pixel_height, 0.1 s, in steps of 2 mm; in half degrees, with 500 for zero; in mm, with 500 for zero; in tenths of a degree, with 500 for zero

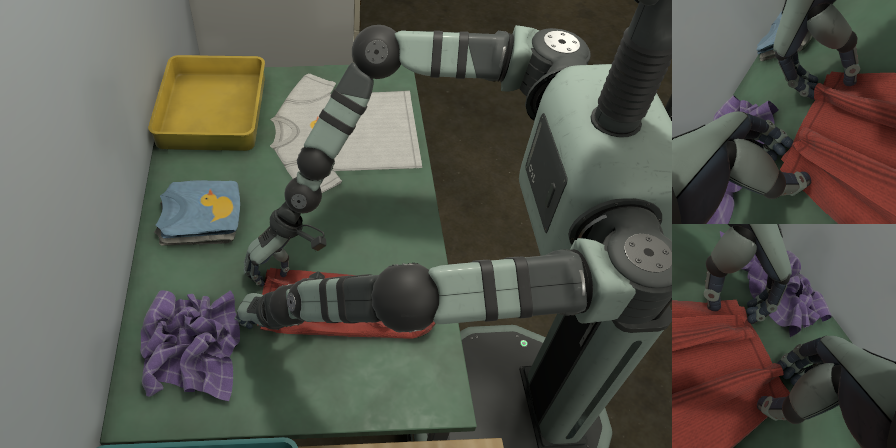R -138 1125 752, 9 99 -12, -94 5 -34, 34, tips 12 16 105, 18 63 106, 4 63 105, -10 64 102. L -143 1126 650, 11 99 10, 88 -5 -46, 34, tips 13 -16 105, 18 -62 106, 3 -62 105, -10 -64 103. Base. Camera 1920, -1 79 62, 100 1 0

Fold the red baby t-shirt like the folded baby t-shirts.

R271276396500500500499t500500500i500500499m500500500r500500500 L266320396499500501501t500500500i500500500m500500500r500500500 B500500500
